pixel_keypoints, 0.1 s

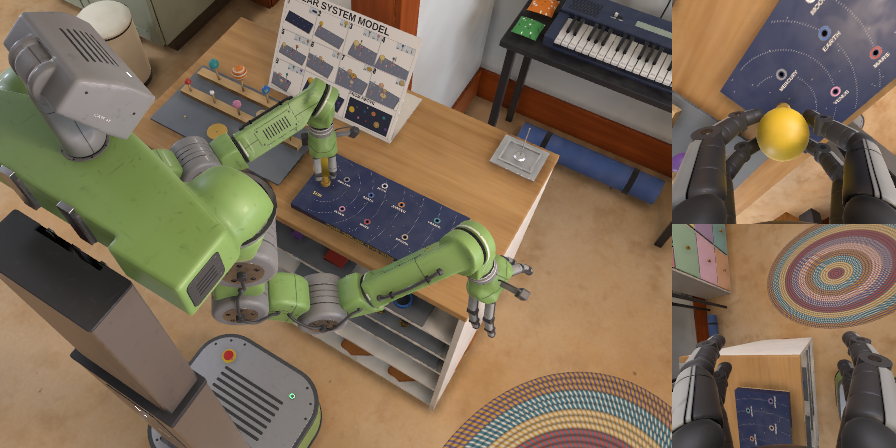R 336 149 1283, 45 43 79, -55 83 -14, 126, tips 18 -74 147, 18 74 147, -18 74 147, -18 -74 147. L -30 -146 1617, 3 52 85, 12 85 -52, 42, tips 19 28 146, 18 -30 146, -18 -30 146, -18 28 146. Base. Camera 2260, -3 -52 -85

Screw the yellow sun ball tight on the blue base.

R648576500 L485369499489430498486397501t500501500i500500500m500500500r500501500 B500500500
